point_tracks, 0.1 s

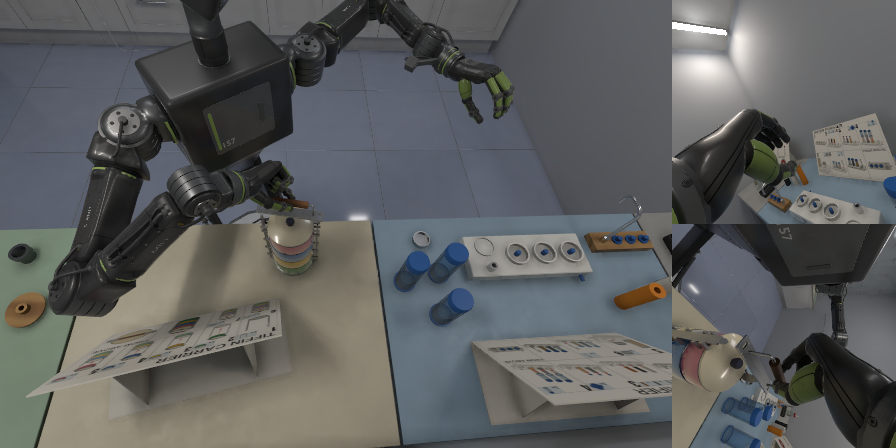R -100 -49 712, 64 45 63, 9 -85 51, 4, tips 15 32 124, 16 58 126, 7 45 63, -10 43 56, -22 42 51. L 342 -245 754, 39 89 23, -52 0 86, 29, tips 15 -24 124, 21 -69 125, 4 -68 125, -12 -70 122, -28 -71 109. Base. Camera 1764, 7 -48 -87
0: (242.3, 168.7, 0.637)
1: (287.1, 204.4, 0.706)
2: (288.9, 195.2, 0.719)
3: (0.015, 0.032, 0.124)
4: (0.016, 0.058, 0.126)
5: (0.007, 0.045, 0.063)
6: (-0.010, 0.043, 0.056)
7: (-0.022, 0.042, 0.051)
10: (471.6, 60.3, 0.727)
11: (477.5, 116.9, 0.775)
12: (497.3, 110.8, 0.733)
13: (0.015, -0.024, 0.124)
14: (0.021, -0.069, 0.125)
15: (0.004, -0.068, 0.125)
16: (-0.012, -0.070, 0.122)
17: (-0.028, -0.071, 0.109)
base: (0.000, 0.000, 0.000)

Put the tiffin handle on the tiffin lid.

0: (241.7, 171.0, 0.644)
1: (286.5, 204.2, 0.716)
2: (287.7, 196.5, 0.726)
3: (0.017, 0.049, 0.118)
4: (0.019, 0.041, 0.119)
5: (0.007, 0.045, 0.062)
7: (-0.022, 0.042, 0.050)
10: (471.6, 60.3, 0.727)
11: (477.5, 117.0, 0.775)
12: (497.3, 110.8, 0.733)
13: (0.015, -0.025, 0.124)
16: (-0.013, -0.070, 0.121)
